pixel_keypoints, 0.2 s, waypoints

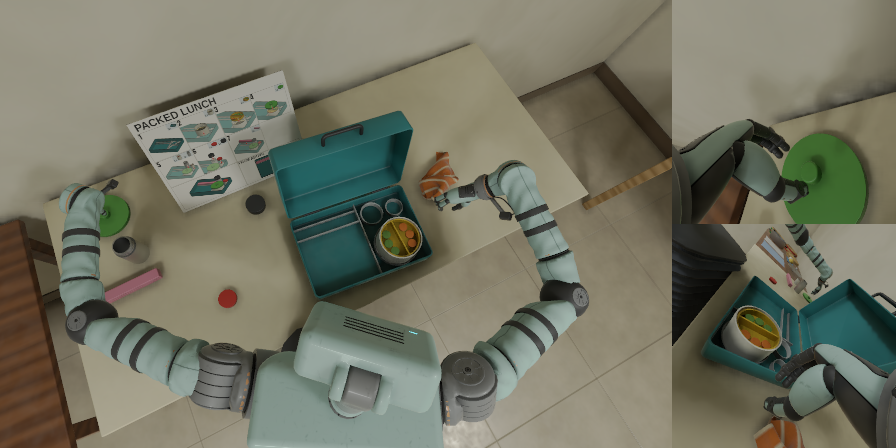R 315 -46 993, -5 32 95, -100 -8 -2, 24, tips 13 21 105, 17 57 106, 3 58 105. L -690 -43 1008, -5 31 95, 93 36 -7, 43, tips 13 -11 105, 18 -67 105, 3 -68 105. Base. Camera 1823, 5 -32 -95

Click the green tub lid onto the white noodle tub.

R627448500620475500602473500t500500500i500500500m500500500 L237455526274485523256474523t500499500i500501500m500501500 B500500500
